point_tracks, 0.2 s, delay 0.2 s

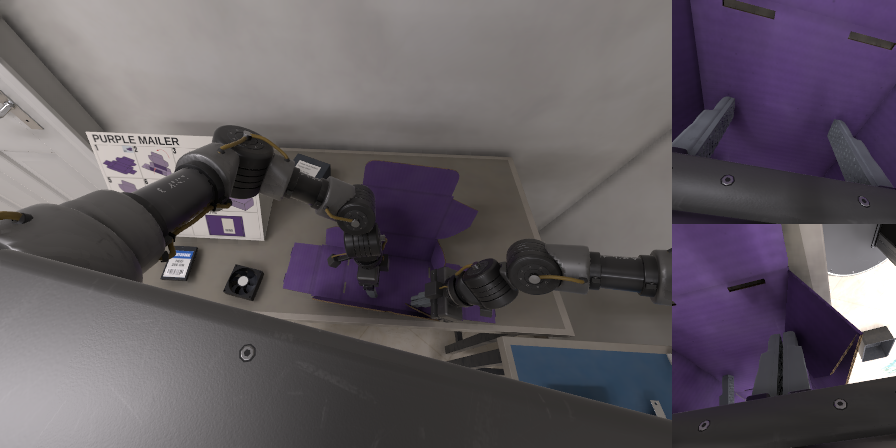R 204 195 706, -44 39 81, -16 85 -50, 2. L 107 144 767, 24 53 82, 17 -85 50, 91. Base. Camera 1551, 0 -51 -86
0: (453.0, 291.2, 0.609)
1: (416.0, 296.2, 0.711)
2: (415.8, 304.6, 0.700)
10: (367.8, 256.7, 0.669)
11: (375.9, 256.9, 0.794)
12: (371.9, 295.2, 0.739)
base: (0.000, 0.000, 0.000)

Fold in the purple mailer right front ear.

0: (427.1, 263.9, 0.644)
1: (404.0, 263.0, 0.769)
2: (402.6, 295.2, 0.724)
10: (367.4, 258.0, 0.675)
11: (375.5, 257.9, 0.801)
12: (371.6, 295.9, 0.746)
